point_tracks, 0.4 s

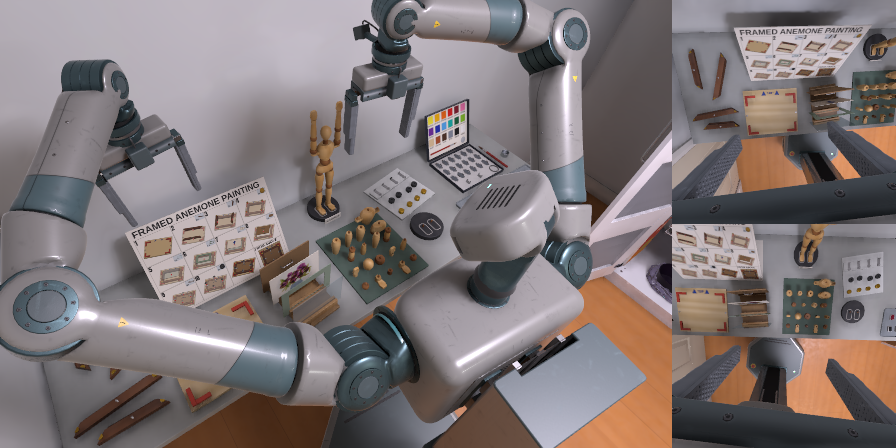R 89 -183 860, -5 65 76, 88 -33 34, 128. L -344 -47 801, 6 62 78, 76 -53 37, 128. Base. Camera 1132, 5 -65 -76
0: (384.4, 86.8, 0.769)
1: (346.5, 146.8, 0.835)
2: (405.0, 128.8, 0.885)
10: (136.4, 154.3, 0.707)
11: (196.1, 181.4, 0.828)
12: (127.8, 219.2, 0.774)
base: (0.000, 0.000, 0.000)

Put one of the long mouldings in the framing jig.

0: (384.4, 86.9, 0.769)
1: (346.6, 146.9, 0.835)
2: (405.0, 128.9, 0.885)
10: (133.9, 182.4, 0.787)
11: (188.0, 197.0, 0.913)
12: (135.5, 242.7, 0.852)
base: (0.000, 0.000, 0.001)
